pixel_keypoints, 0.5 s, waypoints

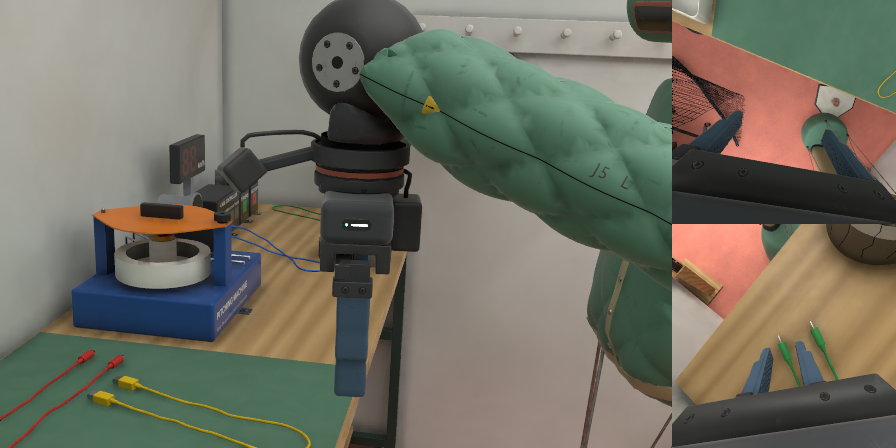R 83 -36 2143, 28 95 -15, -78 14 -61, 33. L 12 89 583, -3 96 26, 4 -26 96, 110. Base. Camera 572, 3 -96 -26

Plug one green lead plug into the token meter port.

R516433503536491503521495503 L522443499517627500513733500 B500500500
